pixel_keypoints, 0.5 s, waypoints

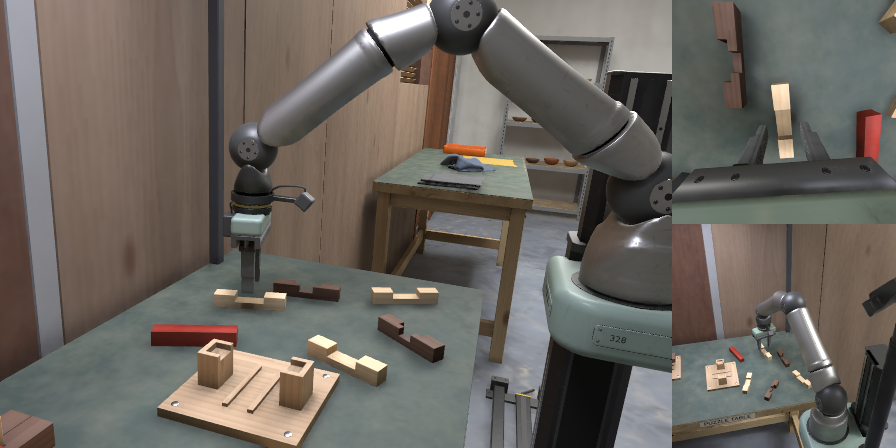R -143 94 875, -6 96 26, -2 26 -96, 44. Base. Camera 1227, 6 -96 -26

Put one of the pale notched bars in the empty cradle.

R416509511418599510411620511 B500500500
